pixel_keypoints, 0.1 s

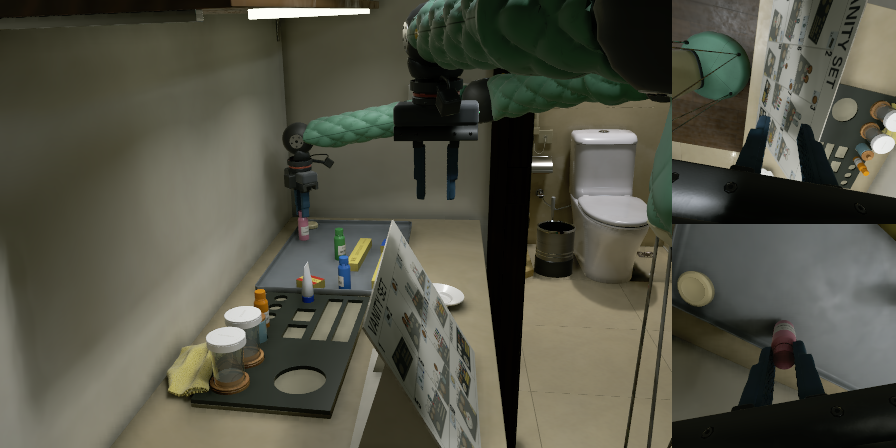R -94 -34 1822, 4 95 31, 54 24 -81, 20. L 140 -48 903, 4 95 30, -98 -2 20, 30. Base. Camera 620, -4 -95 -31

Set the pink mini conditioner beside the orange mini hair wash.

R463405490463465488468469492 L598319500 B500500500
